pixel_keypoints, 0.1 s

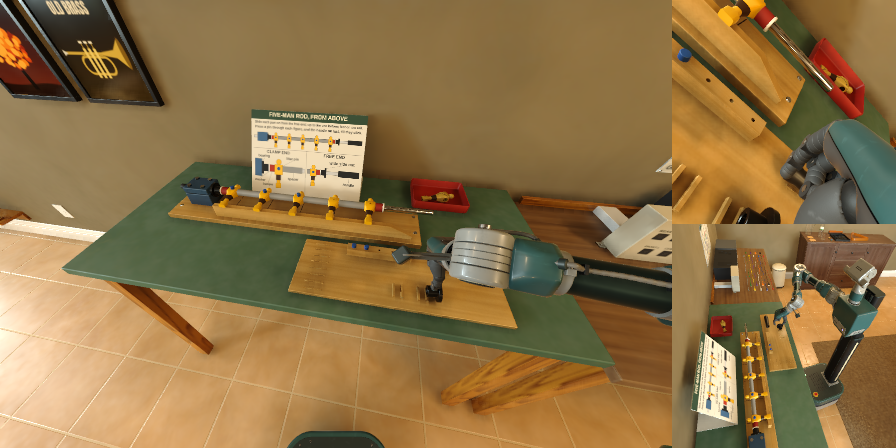R 223 114 518, 12 72 68, 15 -69 71, 30, tips 15 15 125, 15 77 125, 6 44 74, -10 40 66, -22 39 60. Base. Head 0 44. Camera 528, 0 -72 -70

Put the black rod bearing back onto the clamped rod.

R607536503598599506595575497t500500500i500500500m500500500r499500500l500500500 B500500500
